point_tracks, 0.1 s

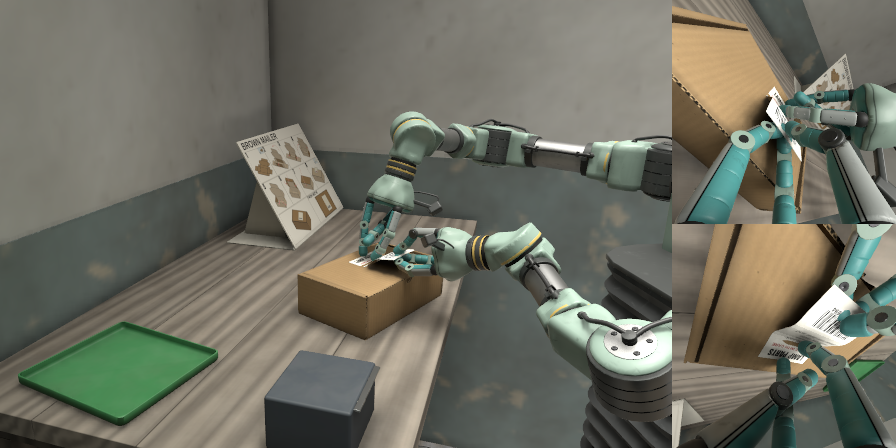R 76 50 1108, -32 95 6, -57 -14 -81, 35, tips 0 34 130, 18 18 154, -15 8 155. L 124 60 1045, -75 7 66, -20 -97 -12, 0, tips 0 9 147, 5 -3 147, -7 -3 146. Base. Camera 1286, 0 -96 -29
0: (392.4, 190.8, 1.101)
1: (379.9, 249.2, 1.130)
2: (365.9, 246.4, 1.086)
3: (0.000, 0.034, 0.130)
4: (0.018, 0.018, 0.154)
5: (-0.015, 0.008, 0.155)
10: (457.4, 253.0, 0.965)
11: (399.7, 249.9, 1.043)
12: (401.6, 260.1, 1.046)
13: (0.000, 0.009, 0.147)
14: (0.005, -0.003, 0.147)
15: (-0.007, -0.003, 0.146)
base: (0.000, 0.000, 0.000)

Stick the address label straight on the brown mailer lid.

0: (394.4, 191.3, 1.097)
1: (382.1, 249.9, 1.127)
2: (367.8, 247.1, 1.082)
4: (0.021, 0.015, 0.156)
10: (457.3, 253.1, 0.965)
11: (399.6, 250.1, 1.044)
12: (401.5, 260.3, 1.046)
13: (0.000, 0.000, 0.142)
14: (-0.007, 0.004, 0.139)
15: (0.004, 0.003, 0.140)
